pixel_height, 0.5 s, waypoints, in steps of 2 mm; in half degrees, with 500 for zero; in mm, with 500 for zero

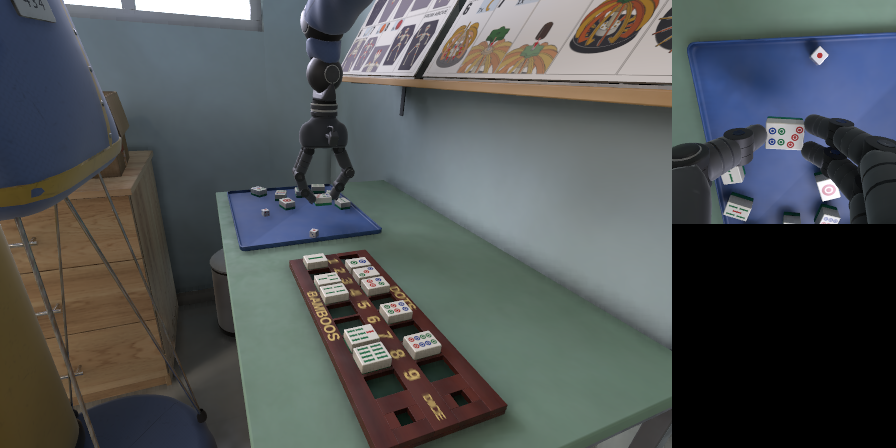R -23 261 787, 1 100 1, -97 1 -25, 36, tips 0 -29 177, 15 30 178, -15 29 178. Camera 1141, 1 40 92, 100 -3 0

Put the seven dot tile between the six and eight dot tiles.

R350222440499495500485t500506498i500496499m500495498
